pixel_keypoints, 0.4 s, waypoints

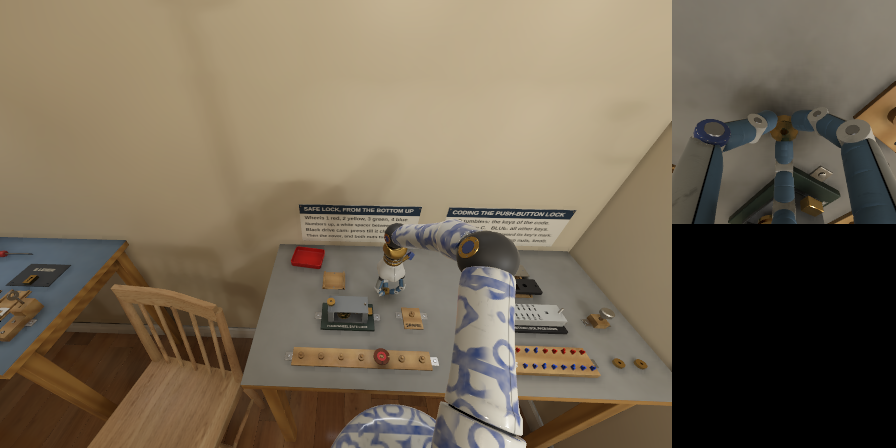R 178 227 945, 0 77 64, 10 64 -77, 19, tips 0 -16 146, 14 8 146, -17 10 146. Base. Camera 806, 0 -77 -64

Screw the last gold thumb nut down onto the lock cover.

R557539448551573447553581457t500513493i486492491m518489490 B500500500
